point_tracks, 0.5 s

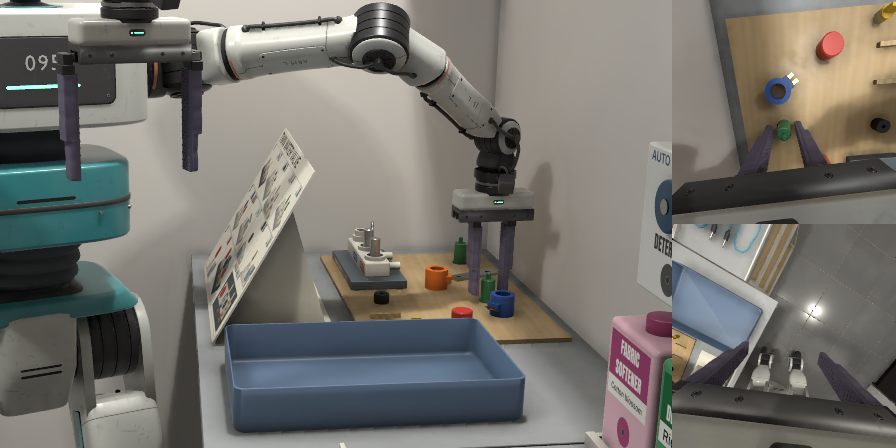R -233 -68 1243, -2 97 24, -87 10 -48, 128. L 258 106 1828, -2 97 24, -98 3 -22, 40. Base. Camera 566, 2 -97 -24
0: (129.8, 58.7, 1.214)
1: (192.4, 159.0, 1.279)
2: (68.8, 168.5, 1.207)
10: (491.4, 216.5, 1.800)
11: (470.4, 286.1, 1.822)
12: (503.8, 284.6, 1.835)
base: (0.000, 0.000, 0.000)

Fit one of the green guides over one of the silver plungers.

0: (129.6, 58.7, 1.214)
1: (192.2, 159.0, 1.278)
2: (68.7, 168.5, 1.207)
10: (491.2, 216.3, 1.799)
11: (481.5, 285.4, 1.826)
12: (492.7, 284.9, 1.830)
